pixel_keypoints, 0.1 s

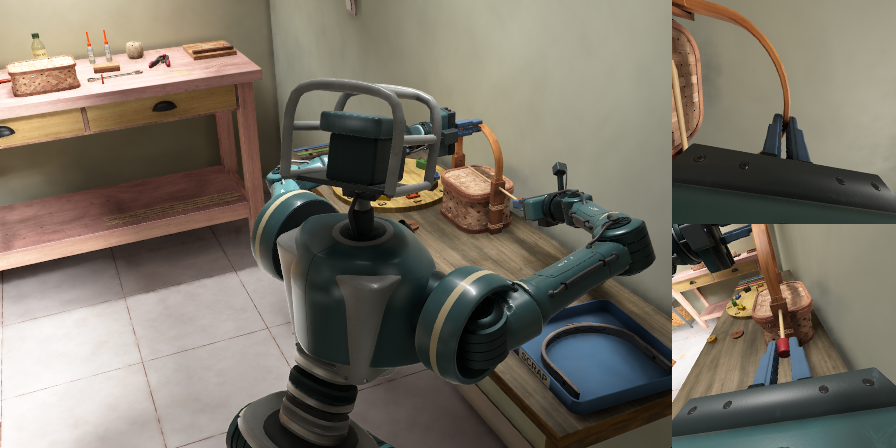R 441 -50 1682, -32 -10 94, 93 -20 30, 16. L 354 -248 1789, 93 -22 29, -6 -88 -46, 8. Base. Camera 876, -4 -89 -46

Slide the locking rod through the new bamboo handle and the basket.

R707467512674463513681461510 L597369502640351503639363501 B500500500
